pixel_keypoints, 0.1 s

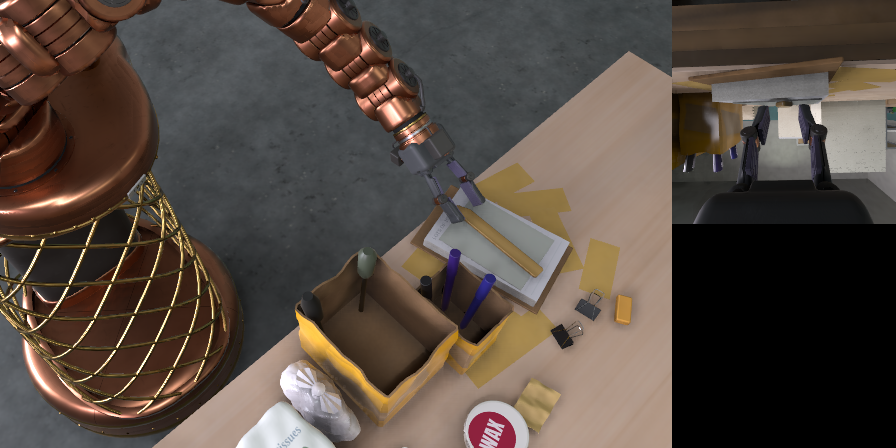R 207 -30 1007, 58 81 11, 74 -57 36, 38. Camera 889, 0 -52 -85

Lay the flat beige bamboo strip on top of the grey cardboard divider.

R584361480610475477642435484
